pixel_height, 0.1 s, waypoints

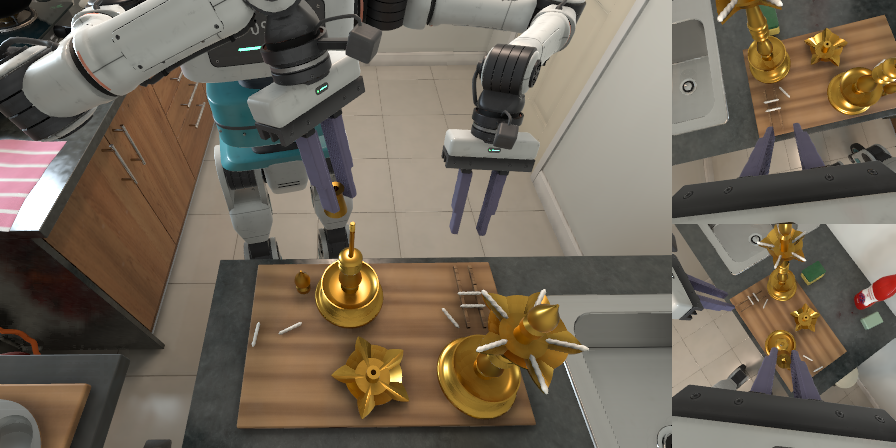R 0 377 326, 23 95 -21, -67 0 -74, 24. L 230 525 381, -2 94 -34, -100 0 8, 36. Base. Camera 675, -1 81 59, 100 1 0

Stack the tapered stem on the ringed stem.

R348201295500501500476 L467225150 B500500500
